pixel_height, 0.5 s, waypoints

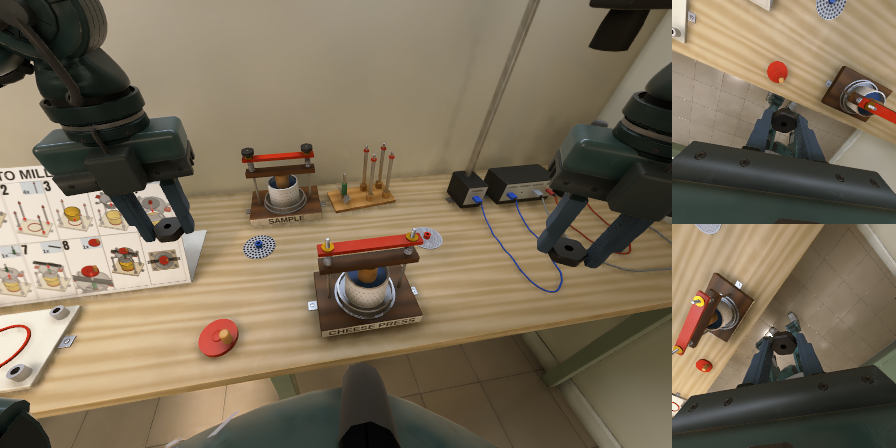R 260 214 199, 0 100 0, 87 0 -49, 34. L -208 219 240, 0 100 -1, 94 0 34, 33. Base. Head 5 42. Camera 546, 0 67 74, 100 0 0

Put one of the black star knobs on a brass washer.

R569246332500500500496 L166225327500500500497 B500483492 E499500
